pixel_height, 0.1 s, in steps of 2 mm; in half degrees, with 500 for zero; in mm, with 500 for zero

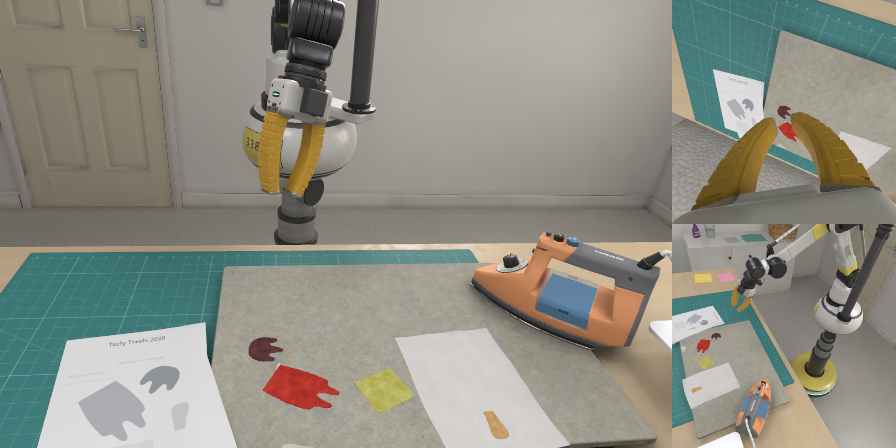R -63 348 721, -16 93 -32, 78 31 54, 23. Camera 1473, 3 48 87, 100 -6 0

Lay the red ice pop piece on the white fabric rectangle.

R285220551490504484499
